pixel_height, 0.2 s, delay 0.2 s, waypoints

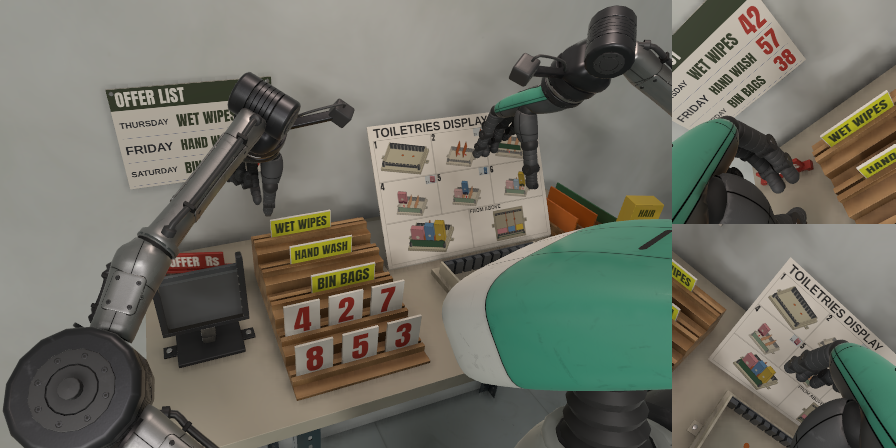R 259 301 653, 0 100 0, -38 0 92, 96, tips 15 -12 123, 21 106 124, 4 106 125, -13 107 122, -28 104 102. L -106 357 633, -3 100 6, 34 7 -94, 19, tips 15 -29 124, 23 -64 125, 6 -64 125, -10 -40 66, -21 -39 59. Base. Camera 598, 0 53 85, 100 -1 0

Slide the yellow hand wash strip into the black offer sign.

R503164296 L293205196501500500502t500501500i501499500m500498500r500501500l500501500
